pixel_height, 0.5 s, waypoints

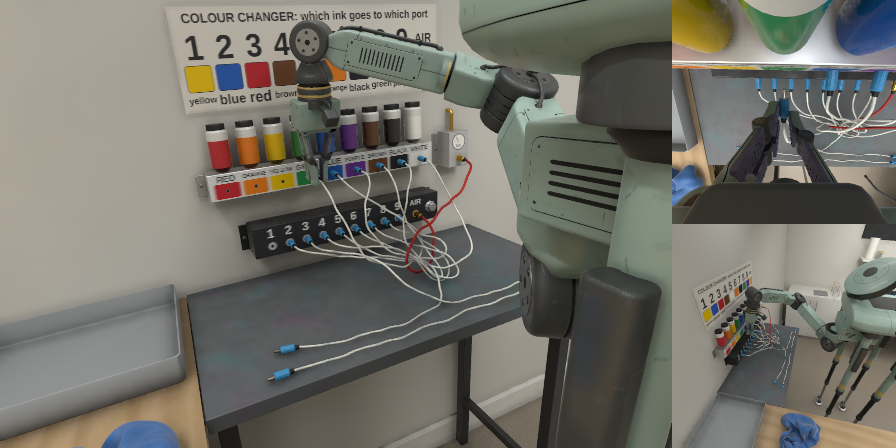R -51 168 795, -6 99 14, 91 0 41, 12. Base. Camera 416, -3 33 94, 100 8 0

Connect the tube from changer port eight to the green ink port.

R315174244500501500488 B500500500
